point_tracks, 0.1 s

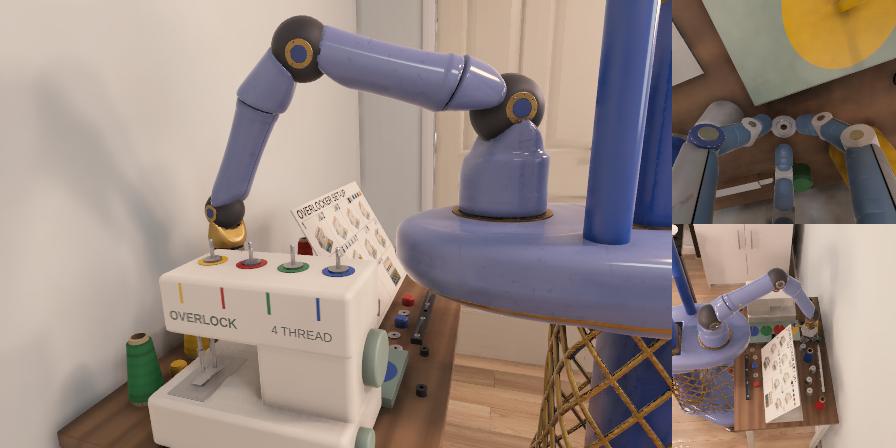R -202 217 841, 4 97 22, -94 11 -33, 26, tips 0 -21 147, 18 11 146, -18 11 146. Base. Camera 414, -4 -97 -23
0: (230.7, 273.8, 0.814)
1: (247.7, 327.2, 0.849)
2: (224.6, 331.7, 0.834)
3: (0.000, -0.021, 0.147)
4: (0.018, 0.011, 0.146)
5: (-0.018, 0.011, 0.146)
base: (0.000, 0.000, 0.000)

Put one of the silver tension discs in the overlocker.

0: (230.7, 274.9, 0.815)
1: (247.8, 328.2, 0.850)
2: (224.5, 332.8, 0.834)
3: (0.000, -0.021, 0.146)
4: (0.019, 0.011, 0.146)
5: (-0.019, 0.011, 0.146)
